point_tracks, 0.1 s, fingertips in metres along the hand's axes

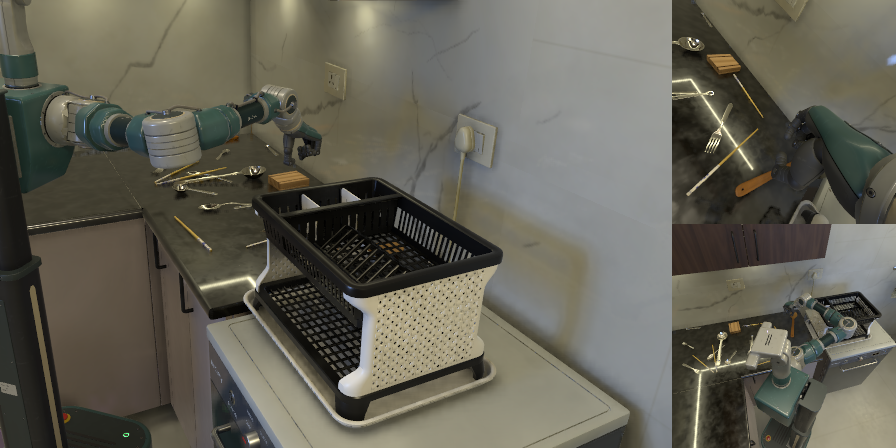R -98 -154 1615, -7 86 51, 57 -38 73, 11, tips 18 28 107, 18 66 108, 6 44 74, -10 40 66, -21 39 59. Base. Camera 761, 4 -91 -41
0: (298.7, 118.1, 1.555)
1: (292.9, 164.4, 1.604)
2: (300.4, 160.6, 1.627)
3 thumb: (0.018, 0.028, 0.107)
4 index: (0.018, 0.066, 0.108)
5 middle: (0.006, 0.044, 0.074)
6 ring: (-0.010, 0.040, 0.066)
7 little: (-0.021, 0.039, 0.059)
base: (0.000, 0.000, 0.000)

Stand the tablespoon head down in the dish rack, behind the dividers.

0: (287.5, 126.2, 1.604)
1: (281.8, 171.1, 1.651)
2: (287.7, 167.1, 1.675)
4 index: (0.017, 0.066, 0.108)
5 middle: (0.006, 0.044, 0.073)
base: (0.000, 0.000, -0.001)
